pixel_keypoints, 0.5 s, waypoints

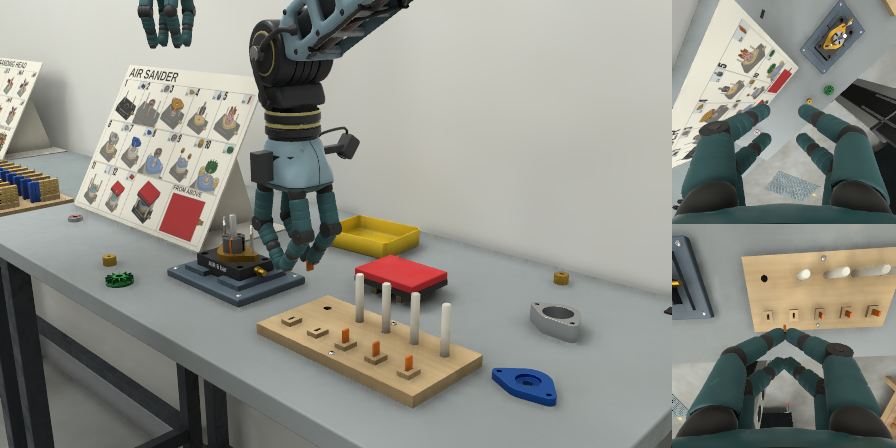R -45 34 800, 1 95 30, 68 22 -70, 0, tips 19 -6 131, 19 8 130, -19 6 131, -19 -5 131. L -252 -283 1086, 1 96 30, -9 29 -95, 28, tips 18 22 131, 19 -22 131, -19 -22 131, -19 22 131. Base. Camera 1258, -1 -96 -29

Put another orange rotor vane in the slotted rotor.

R380308675385443669386447667t500510495i500484493m500485492r500515492 L328117501329222499339220503t500499499i500500499m500500500r500500500 B500500500
